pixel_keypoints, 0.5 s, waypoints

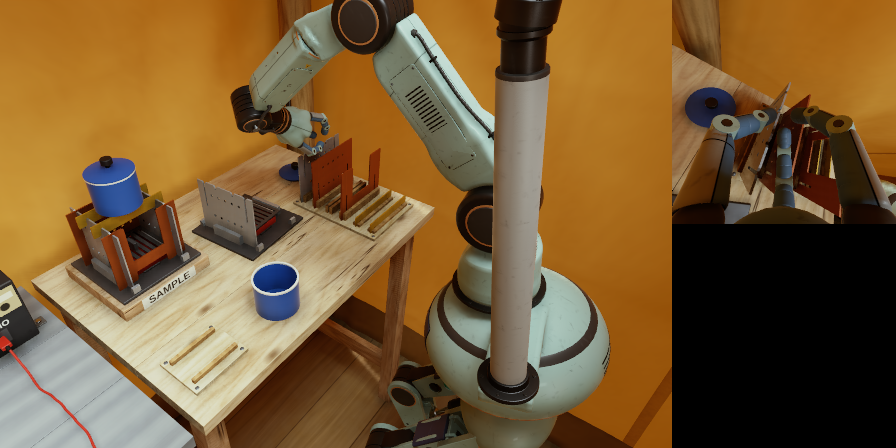R -44 -215 1234, 51 7 86, 79 34 -50, 20, tips 0 -18 146, 15 9 146, -15 9 147. Base. Camera 730, 0 -80 -60

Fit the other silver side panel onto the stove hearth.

R454372518477385515487390518t500500500i499501500m500500500 B500500500
